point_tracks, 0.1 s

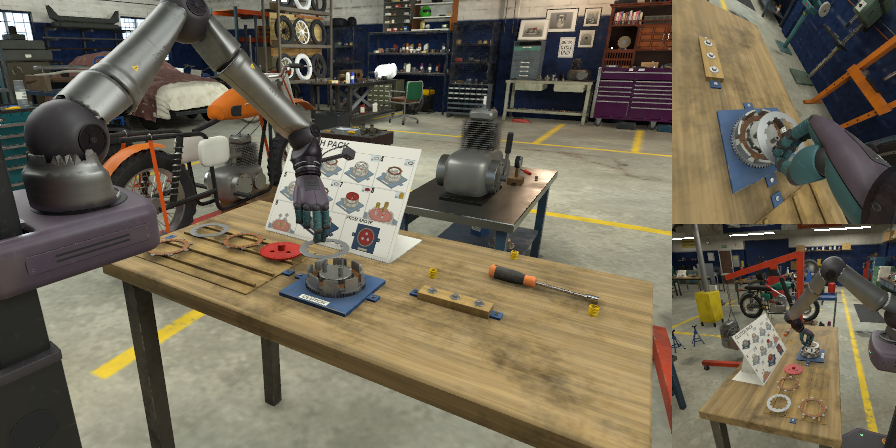R -39 27 1060, 0 94 34, 18 33 -93, 0, tips 15 40 123, 24 52 125, 7 55 125, -10 43 56, -22 42 51. Base. Camera 489, 0 -94 -34
0: (317.3, 183.8, 1.019)
1: (317.3, 233.4, 1.069)
2: (318.6, 236.6, 1.050)
3: (0.015, 0.040, 0.123)
4: (0.024, 0.052, 0.125)
5: (0.007, 0.055, 0.125)
6: (-0.010, 0.043, 0.056)
7: (-0.022, 0.042, 0.051)
base: (0.000, 0.000, 0.000)

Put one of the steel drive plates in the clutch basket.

0: (331.0, 191.9, 1.017)
1: (329.9, 241.3, 1.067)
2: (330.7, 244.6, 1.048)
3: (0.017, 0.056, 0.116)
4: (0.022, 0.044, 0.121)
5: (0.006, 0.047, 0.121)
